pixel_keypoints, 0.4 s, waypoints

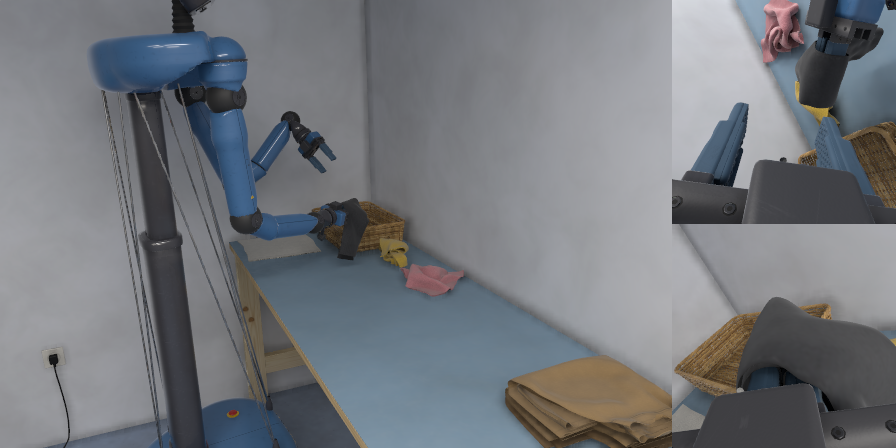R 47 -56 2224, 56 -23 80, 81 35 -47, 8. L -33 -226 2218, 63 75 -20, -54 61 58, 60. Base. Camera 788, -5 -96 -28

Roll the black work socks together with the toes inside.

R494489500510479500513478501 B500500500
